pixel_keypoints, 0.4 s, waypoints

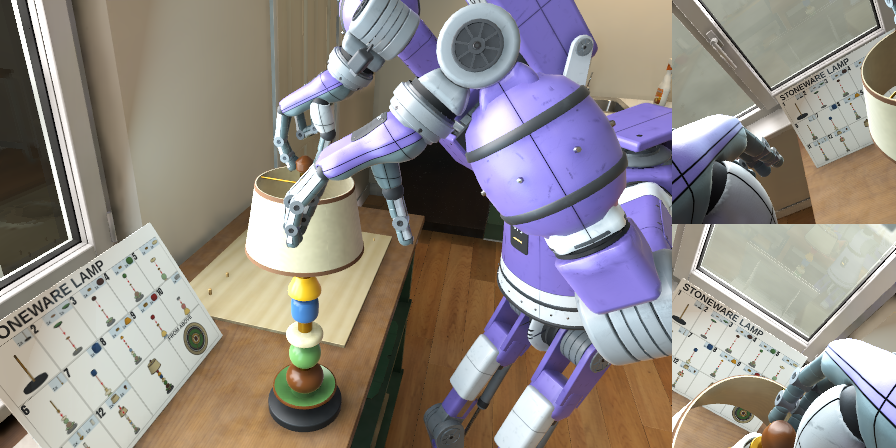R -46 -92 725, -2 90 43, -93 -18 32, 20, tips 13 29 124, 24 64 125, 6 64 125, -11 43 55. L 17 8 533, -3 90 44, 100 7 -7, 96, tips 15 12 123, 21 -106 124, 4 -106 125, -13 -107 122. Base. Camera 722, 3 -90 -44

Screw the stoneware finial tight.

R467283499482409501453405497t500499500i500501500m500501500r500500500 L520349499 B500500500
